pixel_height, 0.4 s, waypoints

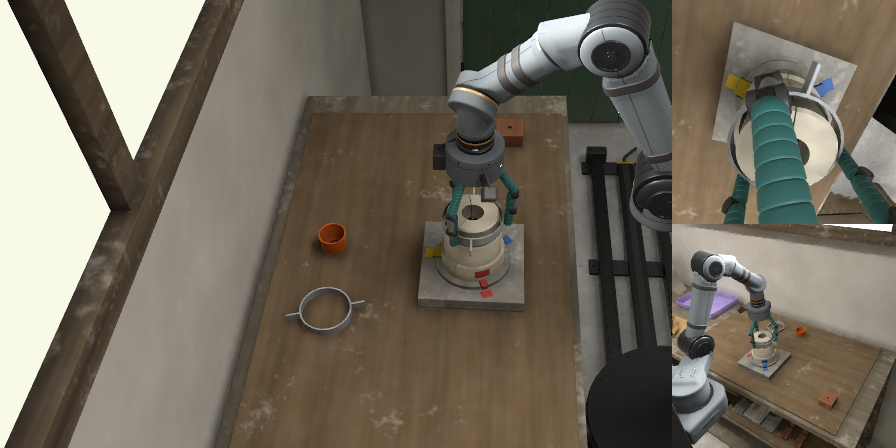R 118 1130 1005, -2 100 0, 62 1 78, 114. Base. Camera 1290, -9 74 67, 99 12 0

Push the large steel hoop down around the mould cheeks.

R472227137500500500491 B500501500
